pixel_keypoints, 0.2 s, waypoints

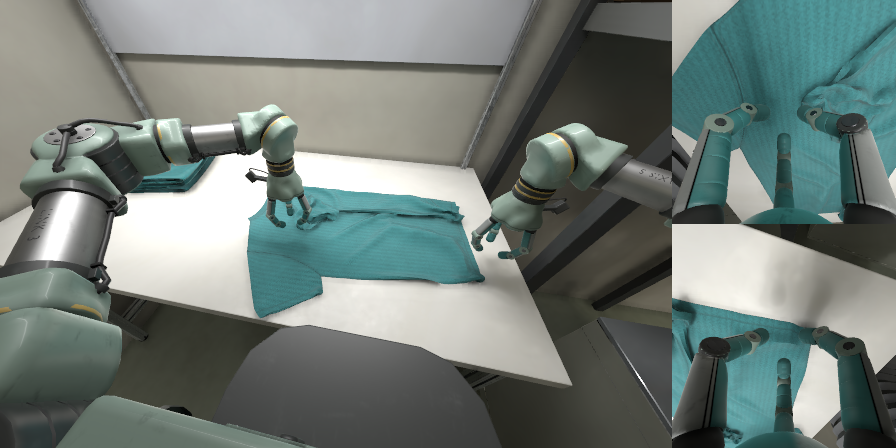R 375 52 541, 0 71 70, -44 63 -64, 40, tips 0 -28 147, 24 14 147, -24 14 147. L -123 -16 612, 0 71 70, -21 -69 69, 36, tips 0 26 146, 23 -13 147, -23 -13 147. Base. Camera 497, 0 -72 -70

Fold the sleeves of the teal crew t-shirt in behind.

R682488468653531474653558472t500500500i500500500m501499500 L423479274433528306439550310t500500500i500500500m501500500 B501499500
